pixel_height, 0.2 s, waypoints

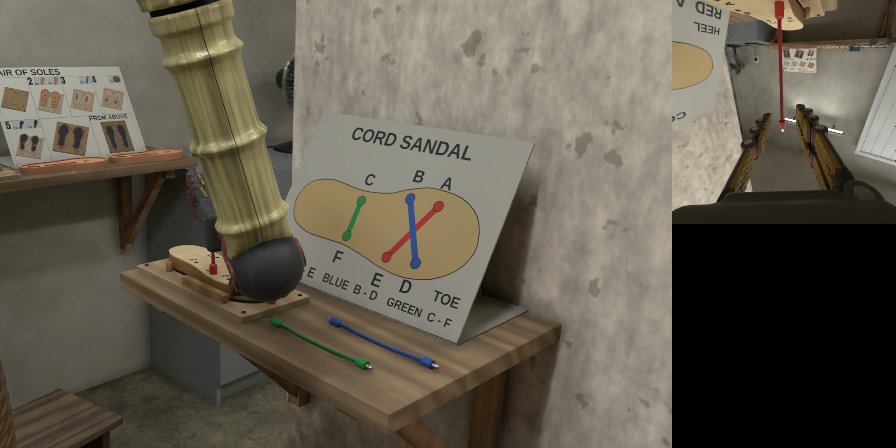R -166 220 989, -36 -11 93, -93 5 -36, 40. Camera 407, 1 26 96, 100 -4 0

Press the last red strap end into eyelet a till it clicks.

R213183187500500500500
